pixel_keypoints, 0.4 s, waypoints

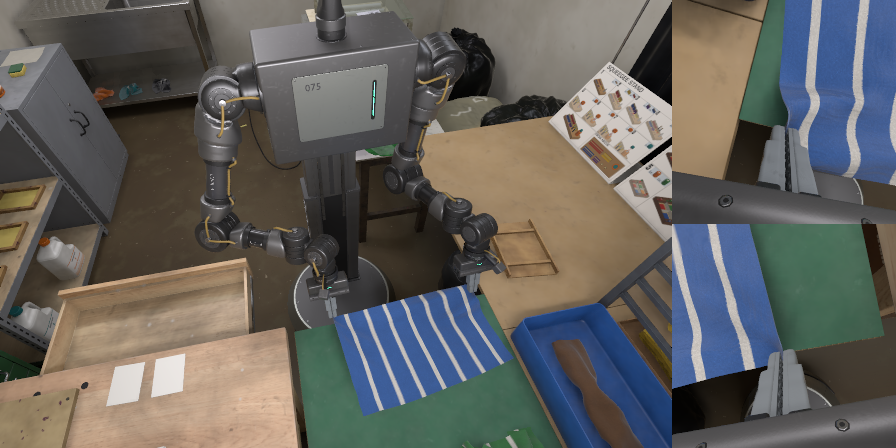R -12 256 1041, 12 88 45, -97 20 -12, 2. L 408 190 1078, 11 84 53, -97 20 -11, 2. Base. Camera 1864, -4 -63 -77

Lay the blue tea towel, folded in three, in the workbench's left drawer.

R488576525496624525491625527 L635543518629590521632588520 B500500500
